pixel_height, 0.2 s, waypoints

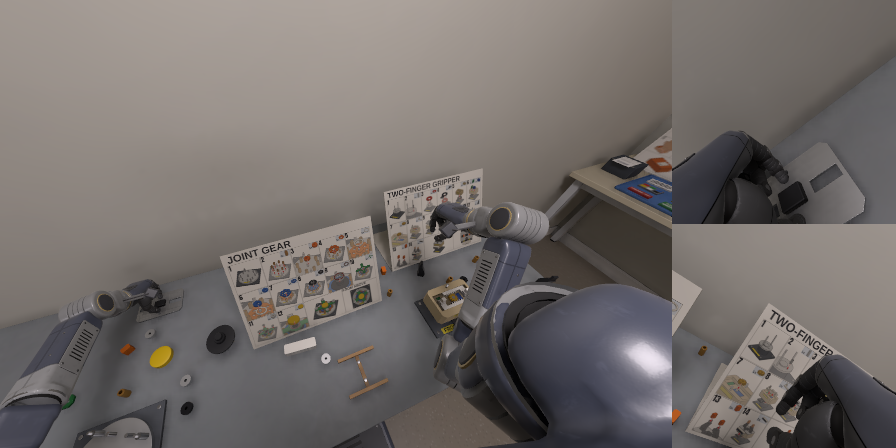R 282 473 424, -3 98 17, -18 -17 97, 5, tips 15 33 124, 16 62 125, 6 44 74, -10 40 66, -22 39 60. L -581 705 325, 0 100 0, 34 0 -94, 21, tips 15 -22 124, 15 -71 125, 6 -43 74, -10 -40 66, -21 -39 59. Base. Head -20 46. Camera 725, 0 72 70, 100 0 0

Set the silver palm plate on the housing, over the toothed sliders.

R434232252500500500501t500501500i500500500m500500499r500500500l500500500 L158302018500500500499t500498500i500502500m500500500r500500500l500500500
